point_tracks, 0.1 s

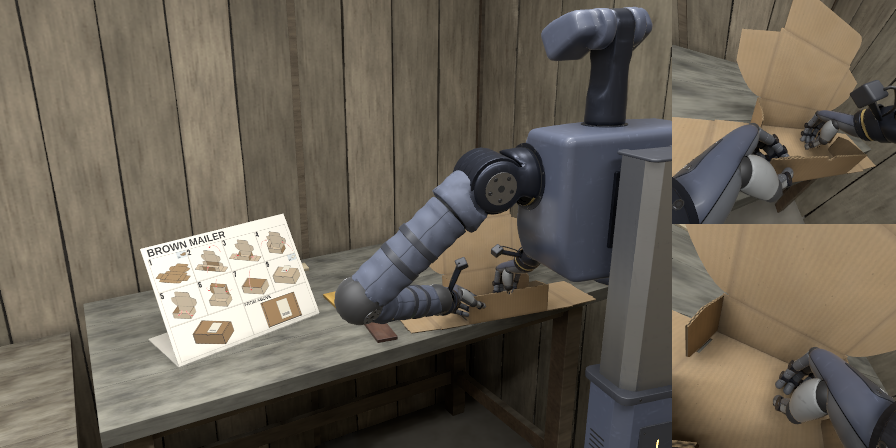R 466 208 1642, -12 95 29, -15 -31 94, 8, tips 14 35 124, 21 59 126, 4 57 124, -13 60 122, -28 61 109. L 379 211 1524, 85 38 36, 28 26 -92, 6, tips 15 -40 121, 20 -60 123, 4 -62 124, -12 -62 122, -28 -63 109. Base. Camera 1522, -4 -95 -30
0: (508.5, 257.1, 1.607)
1: (501.8, 298.7, 1.629)
2: (497.7, 294.5, 1.655)
3: (0.014, 0.035, 0.124)
4: (0.021, 0.059, 0.126)
5: (0.004, 0.057, 0.124)
6: (-0.013, 0.060, 0.122)
7: (-0.028, 0.061, 0.109)
10: (443.6, 287.7, 1.481)
11: (482.0, 305.2, 1.512)
12: (476.9, 301.3, 1.537)
13: (0.015, -0.040, 0.121)
14: (0.020, -0.060, 0.123)
15: (0.004, -0.062, 0.124)
16: (-0.012, -0.062, 0.122)
17: (-0.028, -0.063, 0.109)
base: (0.000, 0.000, 0.000)

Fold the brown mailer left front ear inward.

0: (508.5, 262.2, 1.614)
1: (503.0, 304.9, 1.627)
2: (496.9, 298.9, 1.666)
3: (0.014, 0.036, 0.125)
5: (0.003, 0.084, 0.133)
6: (-0.013, 0.061, 0.123)
10: (446.3, 287.1, 1.482)
11: (484.0, 304.1, 1.516)
12: (480.1, 301.2, 1.534)
13: (0.017, -0.051, 0.117)
14: (0.020, -0.054, 0.122)
15: (0.004, -0.058, 0.123)
16: (-0.012, -0.059, 0.122)
17: (-0.027, -0.061, 0.109)
